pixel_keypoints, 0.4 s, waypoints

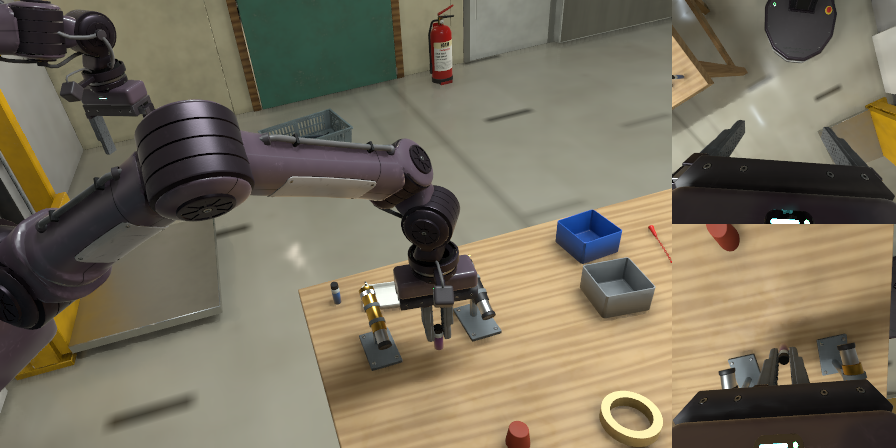R 156 163 815, 15 83 54, -99 17 1, 15. L -369 -140 975, 14 81 57, -93 -9 36, 110. Camera 677, -15 -81 -57

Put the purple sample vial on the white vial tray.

R571509545586598541568603541 L274292500272383500328387500
